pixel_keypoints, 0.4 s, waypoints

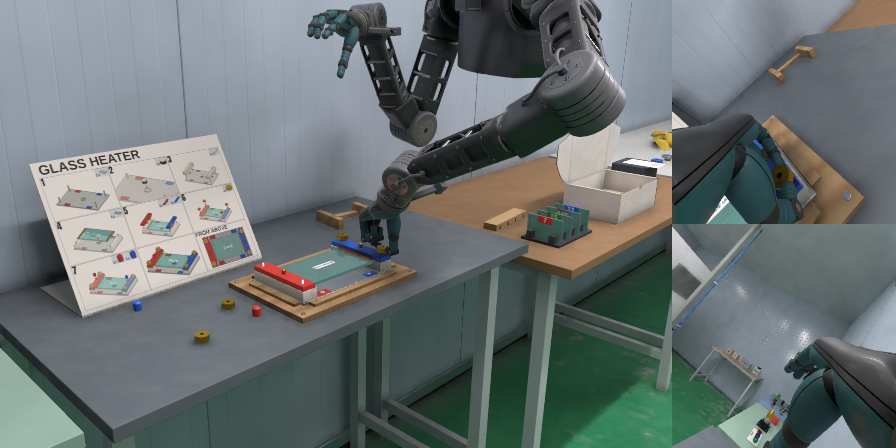R -7 -351 1376, -32 87 -38, -31 -48 -82, 96, tips 15 -12 123, 21 106 124, 4 106 125, -13 107 122. L 96 62 1398, 1 95 31, 48 27 -83, 9, tips 20 -30 107, 19 -64 107, 6 -44 63, -10 -42 57. Base. Camera 546, 0 -95 -31

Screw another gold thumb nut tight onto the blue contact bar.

R513180500 L543459501543545503544539499t498483491i503517491m500499500r500499499 B500500500
